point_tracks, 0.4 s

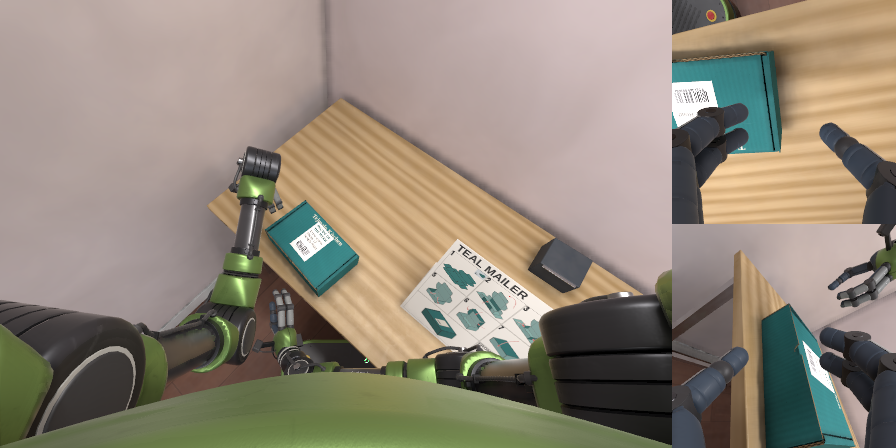R -165 213 860, -29 -80 52, 40 -60 -70, 59, tips 0 -39 145, 12 38 146, -12 38 146. L -193 -77 901, 2 45 89, -51 -76 40, 60, tips 0 39 146, 12 -38 147, -12 -38 147. Base. Head 0 64. Camera 1747, 0 -44 -90
0: (284.3, 343.4, 0.798)
1: (271.7, 305.8, 0.888)
2: (279.4, 293.5, 0.833)
3: (0.000, -0.039, 0.145)
4: (0.012, 0.038, 0.146)
5: (-0.012, 0.038, 0.146)
10: (258.2, 171.4, 0.794)
11: (262.5, 186.5, 0.917)
12: (274.3, 206.5, 0.885)
13: (0.000, 0.039, 0.146)
14: (0.012, -0.038, 0.147)
15: (-0.012, -0.038, 0.147)
base: (0.000, 0.000, 0.000)
head: (-0.001, 1.117)

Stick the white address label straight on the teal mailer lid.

done
